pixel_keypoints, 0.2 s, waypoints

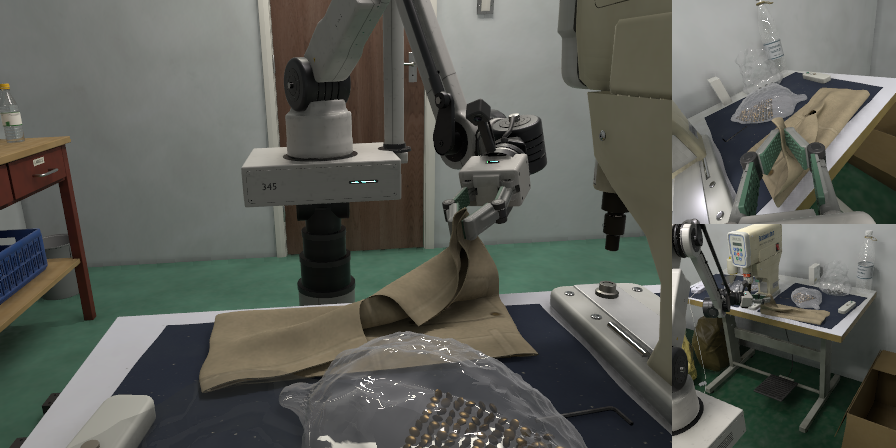R 148 4 630, -50 49 -72, -83 -2 56, 3. Base. Camera 1036, -4 -96 -28

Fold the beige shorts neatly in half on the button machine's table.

R655437492636509493620507488 B500500500
